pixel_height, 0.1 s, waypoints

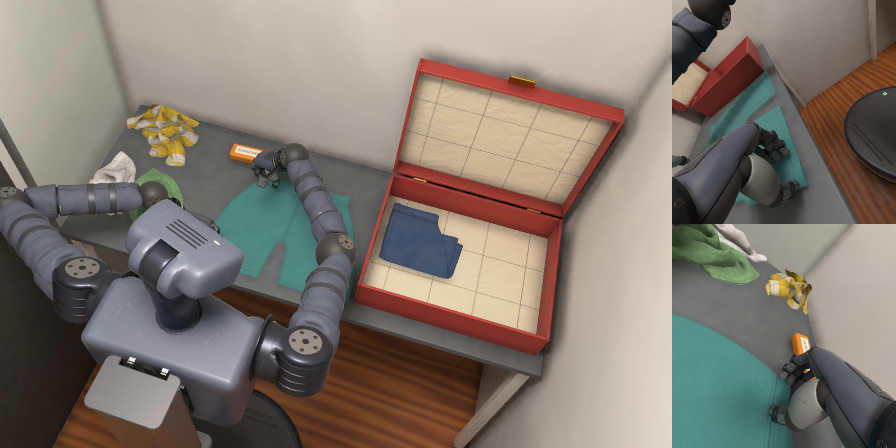R -97 1457 1098, 5 100 5, -74 0 68, 37, tips 15 21 125, 21 73 125, 4 73 125, -12 73 122, -28 75 109. L -259 1463 857, 0 100 0, -98 0 22, 36, tips 15 -21 125, 21 -73 125, 4 -73 125, -12 -73 122, -27 -75 109. Base. Camera 1484, 6 83 55, 100 -7 0

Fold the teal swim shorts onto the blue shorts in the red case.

R267180025500501500501t500500500i500500500m500501500r500500500l500500500 L200251019500500500501t500500500i500500500m500499500r500500500l500500500 B500500501
